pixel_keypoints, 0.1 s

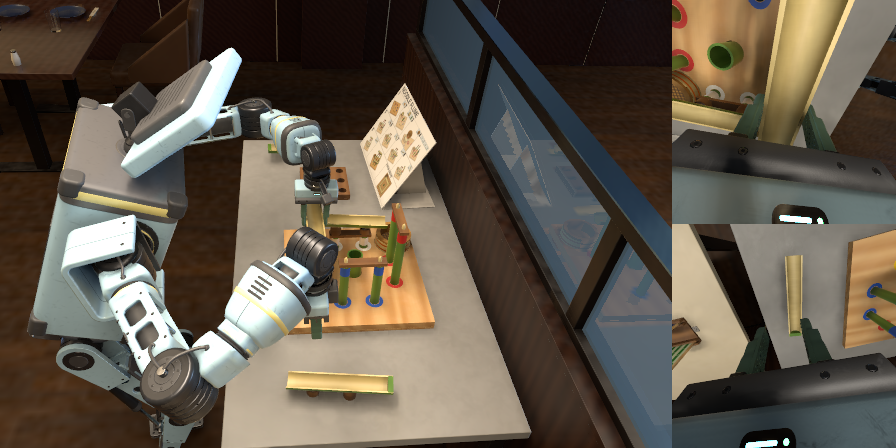R -41 199 1126, 1 73 69, -9 -68 72, 42. L -59 -10 1527, -7 77 63, -99 1 -12, 47. Base. Camera 1193, 5 -77 -64

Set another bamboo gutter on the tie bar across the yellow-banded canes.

R477588500 L482446495470499496490499495 B500500500
